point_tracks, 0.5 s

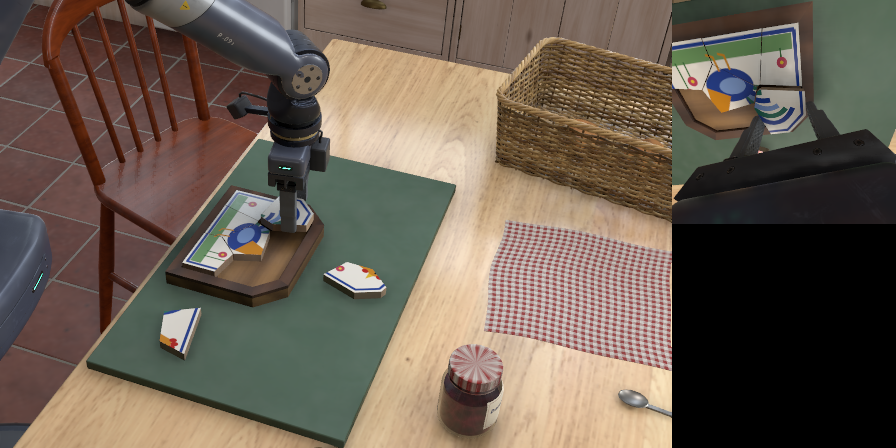R -58 -23 1278, -3 77 63, 18 -62 77, 62. Base. Camera 849, 3 -78 -63
0: (293.7, 134.0, 1.202)
1: (286.9, 224.7, 1.246)
2: (299.7, 188.8, 1.309)
base: (0.000, 0.000, 0.000)

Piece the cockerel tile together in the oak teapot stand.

0: (291.4, 138.8, 1.206)
1: (285.2, 227.7, 1.252)
2: (297.1, 194.3, 1.311)
